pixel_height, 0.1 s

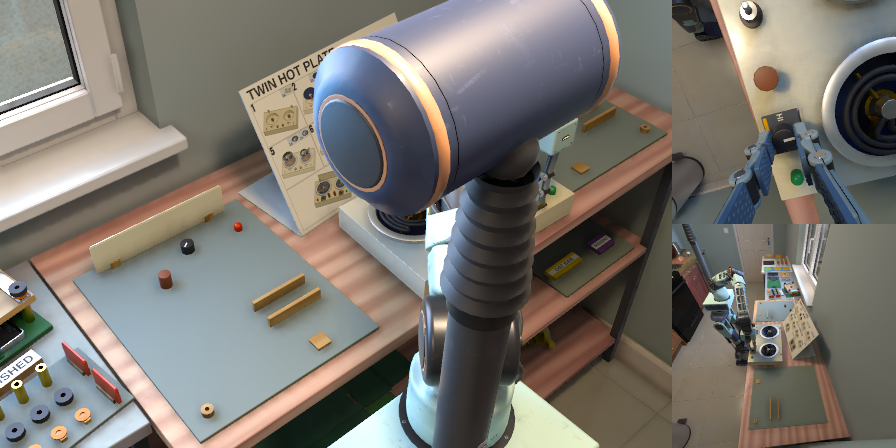R 369 988 1196, 0 100 0, -60 0 80, 25. Base. Camera 1085, -1 67 75, 100 1 0

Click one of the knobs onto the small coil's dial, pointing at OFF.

R530195083500500500476 B500500500
